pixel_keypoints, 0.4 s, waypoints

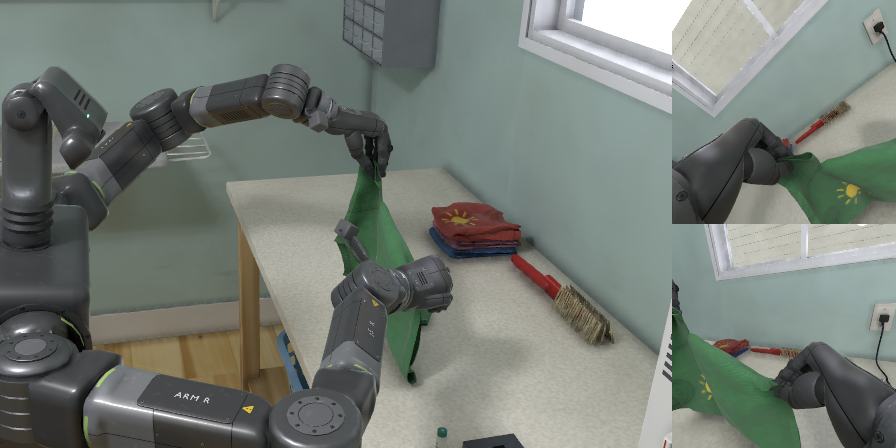R 131 100 1307, 2 30 95, 91 -40 11, 0, tips 14 40 125, 21 53 126, 4 50 127, -13 47 122, -28 49 109. L 73 -96 1447, 29 80 52, -91 40 -11, 0, tips 14 -40 125, 22 -51 126, 4 -50 126, -12 -47 122, -28 -48 110. Base. Camera 1638, 3 -91 -40

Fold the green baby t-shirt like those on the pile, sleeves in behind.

R590565502577597502588590502t503521492i499488496m501492496r500500500l500500500 L525331502536424501549416502t502480492i498512495m500506497r500500500l500500500 B503500500
